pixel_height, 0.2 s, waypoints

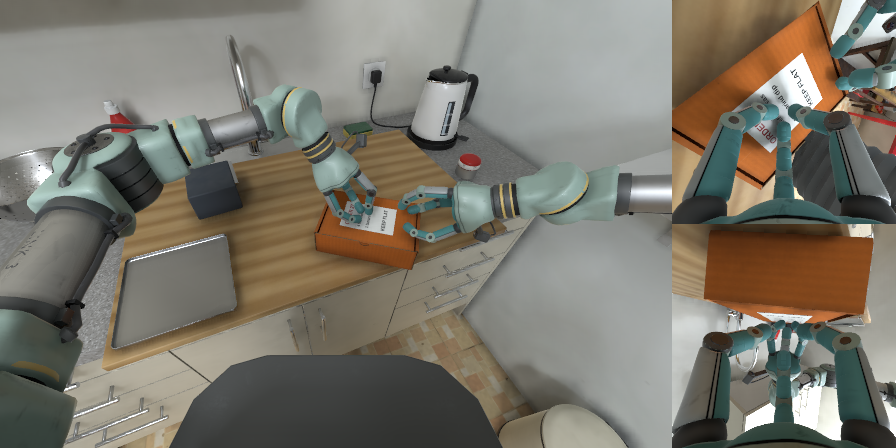R 150 391 391, -80 51 33, -53 -33 -78, 34, tips 0 -25 147, 22 13 147, -22 12 147. L 54 409 418, 52 84 -16, 80 -54 -24, 15, tips 0 14 146, 12 -8 147, -15 -9 147. Base. Head 0 47. Camera 522, 0 73 68, 100 0 0

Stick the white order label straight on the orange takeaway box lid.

R428213135491494500501i500500500m500500500 L359206124503498501532t500508500i520487501m487491500 B500500500 E499500
